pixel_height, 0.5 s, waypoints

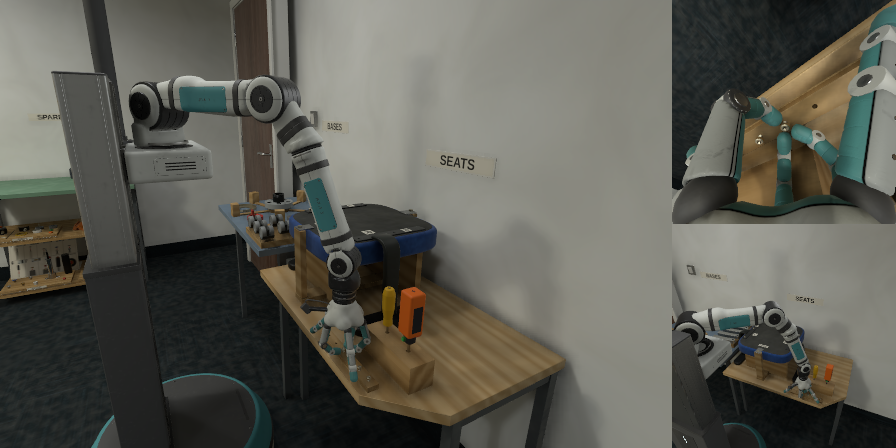R 24 593 806, 1 100 -2, 88 0 47, 18, tips 0 -17 133, 111 -36 131, 10 14 132, -10 14 133, -113 -37 129. Base. Camera 608, 0 30 96, 100 -1 0

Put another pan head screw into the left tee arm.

R343351013500500500489t500505500i502500498m497497500r503496500l500500501 B500500500
